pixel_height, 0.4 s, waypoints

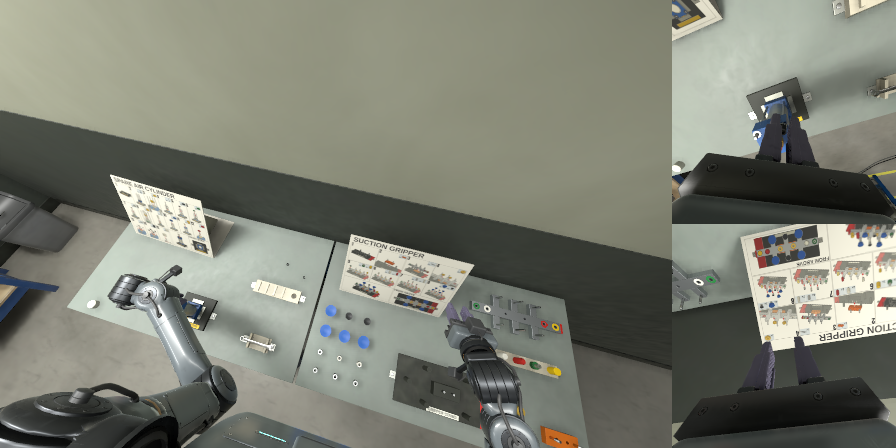R 343 678 57, 18 71 68, -97 1 26, 30. L -547 819 105, 0 100 0, 70 1 -72, 13. Base. Head 15 64. Camera 992, 0 90 44, 100 0 0

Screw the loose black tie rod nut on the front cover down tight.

R456310314 L176298172500390500500 B500500500 E500500
